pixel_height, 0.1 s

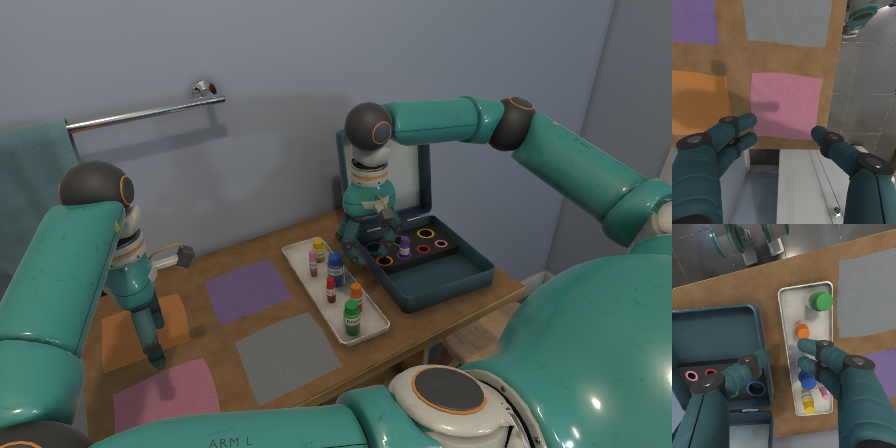R 38 464 629, 0 100 0, -94 0 -34, 30, tips 0 -24 146, 12 23 146, -12 23 146. L -281 452 428, 0 100 -1, 47 0 -88, 59, tips 0 39 145, 12 -38 147, -12 -38 146. Camera 593, -3 54 84, 100 5 0

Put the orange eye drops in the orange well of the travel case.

R361260115500502500501t500500500i500501501m500500500 L153338140500500500501t500500500i500500500m500500500
